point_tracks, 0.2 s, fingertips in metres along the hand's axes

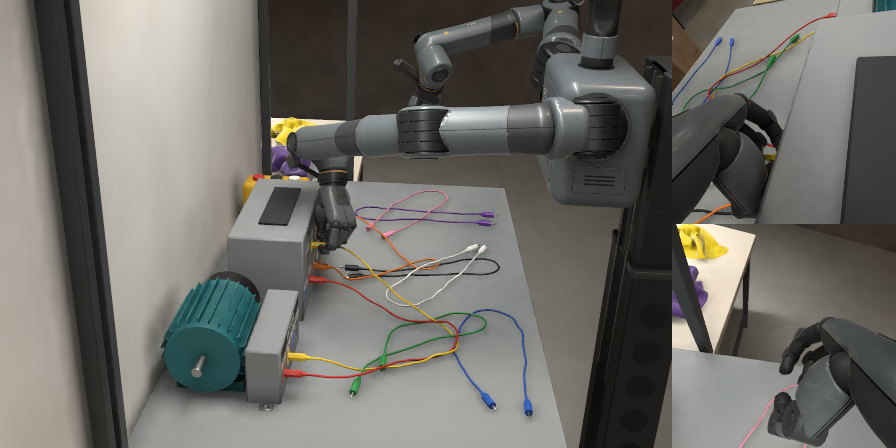R 195 -252 2184, -38 85 36, 38 -21 90, 10, tips 17 28 108, 26 64 109, 6 44 75, -13 40 67. L -32 53 1735, -33 86 38, -53 -50 68, 0, tips 8 -40 104, 25 -55 109, 6 -45 63, -14 -43 56. Base. Camera 847, 1 -92 -40
0: (427.6, 86.4, 2.141)
1: (406.8, 128.3, 2.170)
2: (410.2, 127.1, 2.197)
3 thumb: (0.017, 0.028, 0.108)
4 index: (0.026, 0.064, 0.109)
5 middle: (0.006, 0.044, 0.075)
6 ring: (-0.013, 0.040, 0.067)
10: (338.7, 198.5, 1.689)
11: (317.5, 245.9, 1.742)
12: (322.4, 250.9, 1.728)
13 thumb: (0.008, -0.040, 0.104)
14 index: (0.025, -0.055, 0.109)
15 middle: (0.006, -0.045, 0.063)
16 ring: (-0.014, -0.043, 0.056)
base: (0.000, 0.000, 0.000)

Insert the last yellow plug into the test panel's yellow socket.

0: (427.0, 86.6, 2.142)
1: (406.4, 128.5, 2.171)
2: (409.7, 127.4, 2.198)
6 ring: (-0.013, 0.041, 0.066)
10: (334.0, 198.2, 1.691)
11: (312.8, 245.4, 1.744)
12: (317.6, 250.4, 1.730)
13 thumb: (0.020, -0.058, 0.094)
14 index: (0.023, -0.032, 0.091)
